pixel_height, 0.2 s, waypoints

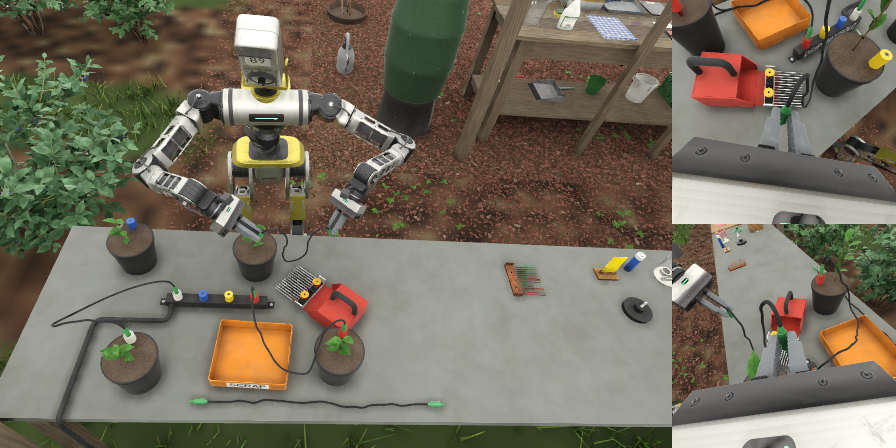R -141 1005 790, 82 53 -23, -24 -4 -97, 12. L 84 1103 906, -45 74 -51, -70 7 71, 12. Base. Camera 1295, 7 76 64, 100 -9 0

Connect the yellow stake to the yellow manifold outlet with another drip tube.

R236255232499516491488 L300221216492511515488 B500500500
